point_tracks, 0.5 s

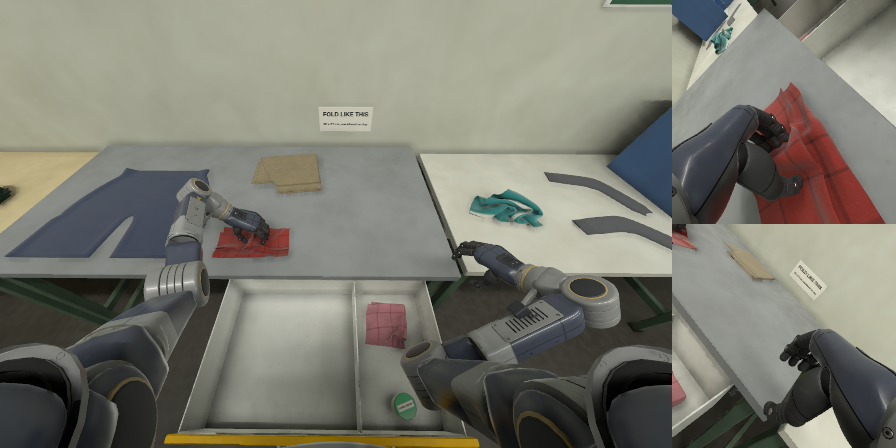R 349 122 605, -13 40 91, -40 -86 32, 60, tips 15 10 124, 21 84 125, 4 85 125, -13 85 122, -28 87 110. L -286 58 785, 1 64 77, -100 0 2, 47, tips 15 -13 124, 21 -75 126, 4 -75 125, -13 -74 122, -27 -74 109. Base. Head 0 50. Camera 1493, 0 -64 -77
0: (499.9, 256.4, 0.496)
1: (473.2, 282.0, 0.592)
2: (456.0, 254.7, 0.617)
3: (0.015, 0.010, 0.124)
4: (0.021, 0.084, 0.125)
5: (0.004, 0.085, 0.125)
6: (-0.013, 0.085, 0.122)
7: (-0.028, 0.087, 0.110)
10: (242.0, 216.9, 0.692)
11: (244.0, 239.6, 0.785)
12: (262.9, 239.6, 0.784)
13: (0.015, -0.013, 0.124)
14: (0.021, -0.075, 0.126)
15: (0.004, -0.075, 0.125)
16: (-0.013, -0.074, 0.122)
17: (-0.027, -0.074, 0.109)
base: (0.000, 0.000, 0.000)
head: (0.003, 0.870)

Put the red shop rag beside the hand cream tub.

0: (499.8, 256.3, 0.496)
1: (473.3, 282.0, 0.592)
2: (455.9, 254.6, 0.617)
5: (0.004, 0.084, 0.125)
7: (-0.028, 0.086, 0.110)
10: (242.4, 217.8, 0.695)
11: (248.6, 240.4, 0.787)
12: (259.0, 240.4, 0.786)
13: (0.016, -0.033, 0.122)
14: (0.021, -0.058, 0.123)
15: (0.004, -0.062, 0.124)
16: (-0.013, -0.060, 0.122)
17: (-0.027, -0.062, 0.109)
